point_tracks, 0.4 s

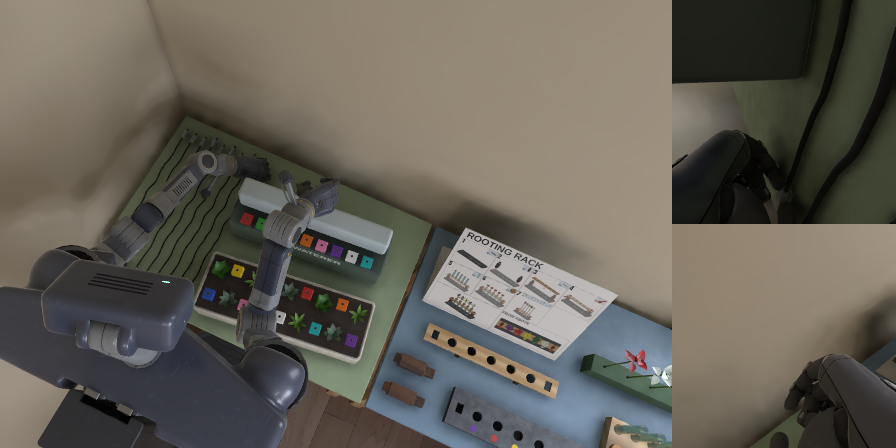R -54 -107 1285, -23 -39 89, 97 -20 16, 12, tips 18 28 107, 18 66 107, 6 43 74, -10 40 66, -22 39 59. L -245 -183 1631, 19 -37 91, -89 -45 1, 4, tips 18 -33 107, 18 -61 108, 6 -43 74, -10 -40 66, -21 -39 60. Base. Camera 1477, 8 -35 -93
0: (323.7, 197.1, 1.179)
1: (307.5, 181.8, 1.283)
2: (319.8, 179.4, 1.288)
3: (0.018, 0.028, 0.107)
4: (0.018, 0.066, 0.107)
5: (0.006, 0.043, 0.074)
6: (-0.010, 0.040, 0.066)
7: (-0.022, 0.039, 0.059)
10: (245.4, 176.5, 1.522)
11: (255.3, 164.2, 1.631)
12: (262.0, 167.6, 1.631)
13: (0.018, -0.033, 0.107)
14: (0.018, -0.061, 0.108)
15: (0.006, -0.043, 0.074)
16: (-0.010, -0.040, 0.066)
17: (-0.021, -0.039, 0.060)
base: (0.000, 0.000, 0.000)

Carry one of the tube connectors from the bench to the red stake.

0: (323.7, 196.9, 1.179)
1: (307.4, 181.7, 1.283)
2: (319.8, 179.3, 1.288)
5: (0.006, 0.044, 0.074)
6: (-0.010, 0.041, 0.066)
7: (-0.021, 0.039, 0.060)
10: (245.0, 176.9, 1.525)
11: (255.4, 165.0, 1.634)
12: (261.0, 167.8, 1.634)
13: (0.019, -0.052, 0.096)
14: (0.022, -0.043, 0.097)
15: (0.006, -0.043, 0.071)
16: (-0.010, -0.040, 0.064)
17: (-0.021, -0.039, 0.057)
